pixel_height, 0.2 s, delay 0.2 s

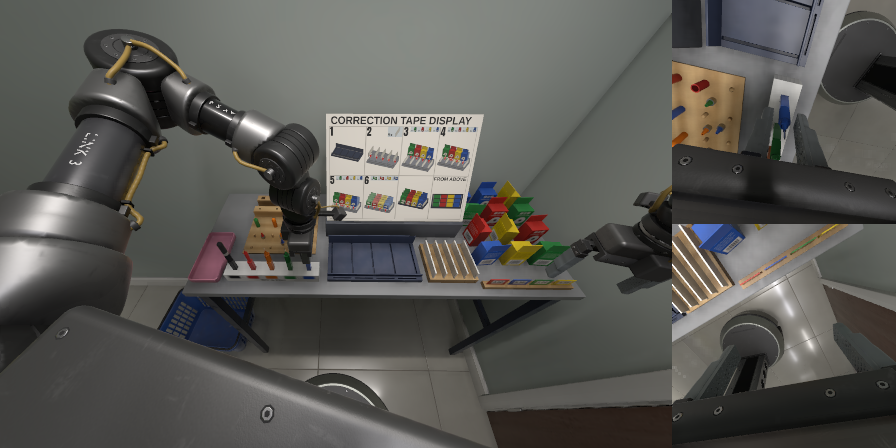R 478 387 197, 0 100 0, 96 0 -27, 110. L -75 487 317, 0 100 0, -1 0 -100, 25. Camera 597, 0 76 65, 100 0 0

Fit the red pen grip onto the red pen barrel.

R589278210 L303229175500500500500
